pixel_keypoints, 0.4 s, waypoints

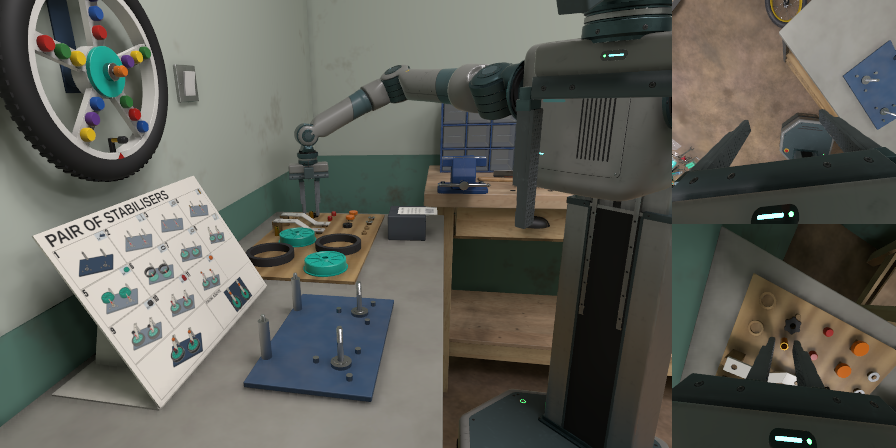R -85 -41 1518, 4 96 29, 100 -7 7, 33. L 248 2 422, 4 96 29, -72 -17 68, 128. Base. Camera 442, -4 -95 -29

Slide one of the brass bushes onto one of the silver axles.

R472431501467483501482482501 L778306500 B500500500
